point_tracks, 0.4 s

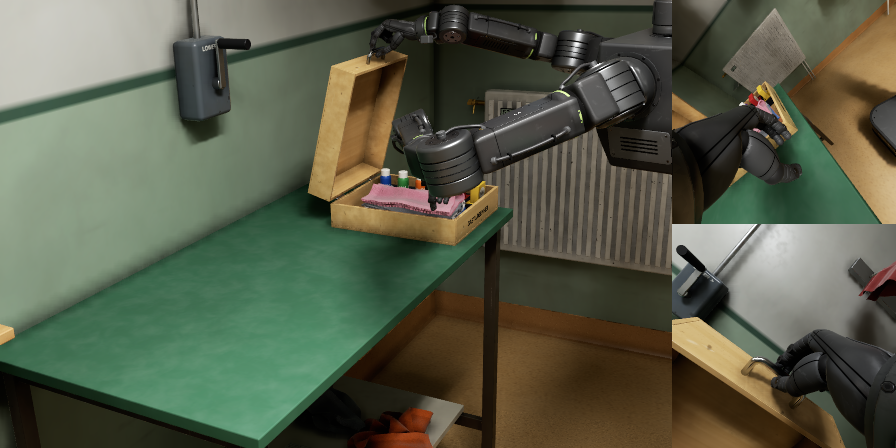R 99 -421 2068, -59 62 51, -67 -74 12, 5, tips 13 30 105, 20 47 105, 5 49 105, -9 34 54, -18 33 49. L 217 -47 1804, 4 94 33, -49 31 -82, 35, tips 12 -16 104, 20 -63 105, 5 -63 105, -8 -34 56, -18 -32 50. Base. Camera 1532, -4 -94 -33
0: (407.1, 12.6, 2.007)
1: (379.0, 53.3, 2.067)
2: (372.2, 46.0, 2.070)
3: (0.013, 0.030, 0.105)
4: (0.020, 0.047, 0.105)
5: (0.005, 0.049, 0.105)
6: (-0.009, 0.034, 0.054)
7: (-0.018, 0.033, 0.049)
10: (437.2, 145.9, 1.764)
11: (432.2, 204.8, 1.781)
12: (442.3, 197.3, 1.826)
13: (0.012, -0.016, 0.104)
14: (0.020, -0.063, 0.105)
15: (0.005, -0.063, 0.105)
16: (-0.008, -0.034, 0.056)
17: (-0.018, -0.032, 0.050)
base: (0.000, 0.000, 0.000)

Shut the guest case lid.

0: (406.2, 12.7, 2.009)
1: (377.9, 53.0, 2.068)
2: (371.6, 46.3, 2.071)
3: (0.013, 0.032, 0.105)
4: (0.020, 0.046, 0.105)
7: (-0.018, 0.033, 0.048)
10: (437.1, 146.0, 1.763)
11: (432.1, 204.9, 1.781)
12: (442.2, 197.4, 1.826)
13: (0.012, -0.015, 0.104)
14: (0.020, -0.062, 0.105)
15: (0.005, -0.064, 0.105)
16: (-0.008, -0.033, 0.056)
base: (-0.001, 0.000, 0.000)
